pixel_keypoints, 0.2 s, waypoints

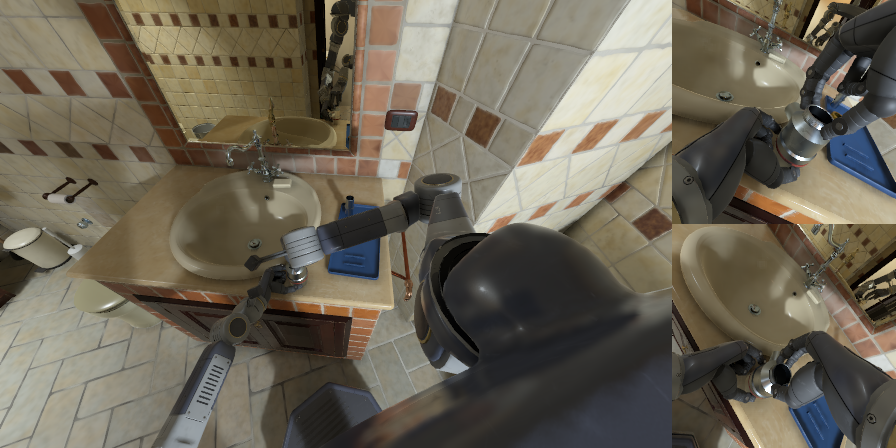R -122 109 651, -1 67 74, -39 -68 62, 31, tips 15 22 124, 24 68 125, 6 69 125, -10 43 56, -22 42 51. L -131 169 711, 77 4 64, 46 66 -59, 33, tips 15 -13 124, 15 -77 125, 7 -45 63, -10 -43 56, -22 -42 51. Base. Head -35 48. Camera 670, 0 -67 -75

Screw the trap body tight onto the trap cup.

R451516502456562509459546498t503528491i498487496m500486495r500499500l500500500 L421585500460585506456571494t504468493i504531491m500500500r500500500l500500500
